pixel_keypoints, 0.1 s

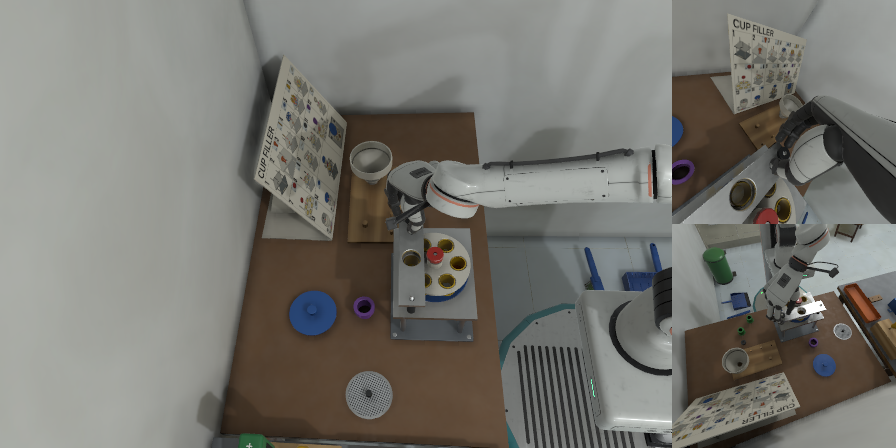R 157 -14 1141, 9 54 84, -36 -77 53, 32, tips 23 41 176, 33 93 177, 9 93 178, -14 57 94, -31 55 85. Base. Camera 1173, -10 -54 -84

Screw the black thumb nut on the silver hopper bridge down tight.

R576439503579499504570477501t499503499i500499500m500498499r500501499l501500498 B500500500
